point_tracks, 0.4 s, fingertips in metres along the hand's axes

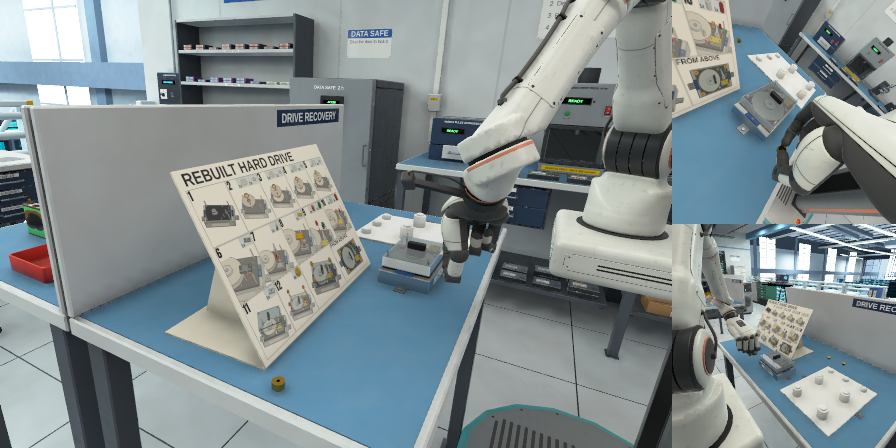R 212 96 750, -4 93 36, 22 -34 91, 1, tips 24 49 155, 26 81 157, 9 62 91, -14 58 81, -31 59 74. Base. Camera 369, 4 -95 -31
0: (458.1, 214.0, 0.707)
1: (448.3, 276.9, 0.741)
2: (448.0, 271.9, 0.760)
3 thumb: (0.024, 0.049, 0.155)
4 index: (0.026, 0.081, 0.157)
5 middle: (0.009, 0.062, 0.091)
6 ring: (-0.014, 0.058, 0.081)
7 little: (-0.031, 0.059, 0.074)
base: (0.000, 0.000, 0.000)

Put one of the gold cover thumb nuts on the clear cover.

0: (440.1, 192.9, 0.724)
1: (432.1, 255.1, 0.759)
2: (426.7, 250.6, 0.776)
3 thumb: (0.025, 0.060, 0.150)
4 index: (0.028, 0.070, 0.151)
5 middle: (0.009, 0.064, 0.089)
6 ring: (-0.015, 0.061, 0.079)
7 little: (-0.030, 0.059, 0.073)
